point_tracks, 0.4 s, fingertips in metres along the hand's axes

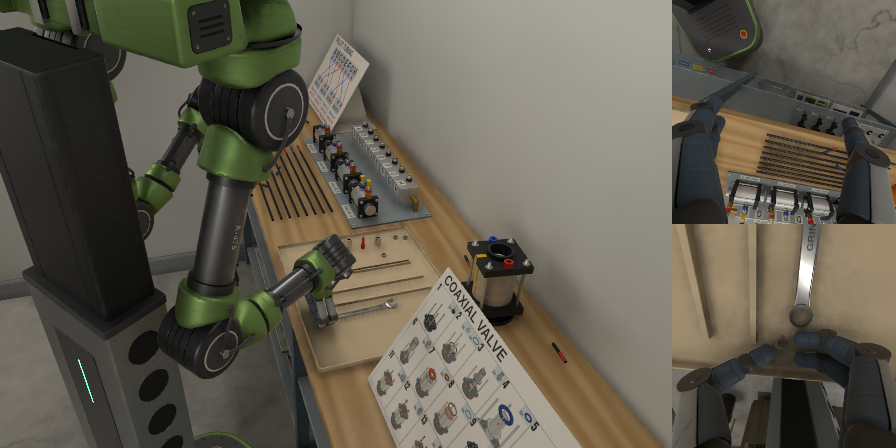R -43 219 1324, -1 83 55, 47 49 -73, 18, tips 0 -18 130, 12 17 131, -12 17 131. L -345 -138 1548, -1 83 55, -46 -49 74, 126, tips 0 75 145, 12 -74 147, -12 -74 147. Base. Camera 1780, 1 -83 -55
0: (316.1, 276.7, 1.258)
1: (312.8, 311.8, 1.338)
2: (320.1, 321.7, 1.310)
3 thumb: (0.000, -0.018, 0.130)
4 index: (0.012, 0.017, 0.131)
5 middle: (-0.012, 0.017, 0.131)
10: (203.3, 131.9, 1.482)
11: (201.1, 161.4, 1.602)
12: (216.9, 184.3, 1.494)
13 thumb: (0.000, 0.075, 0.145)
14 index: (0.012, -0.074, 0.147)
15 middle: (-0.012, -0.074, 0.147)
base: (0.000, 0.000, 0.000)

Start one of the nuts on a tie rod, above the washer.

0: (316.1, 276.6, 1.258)
1: (314.1, 313.4, 1.333)
2: (318.9, 320.0, 1.315)
3 thumb: (0.000, -0.011, 0.129)
4 index: (0.012, 0.010, 0.130)
5 middle: (-0.012, 0.010, 0.131)
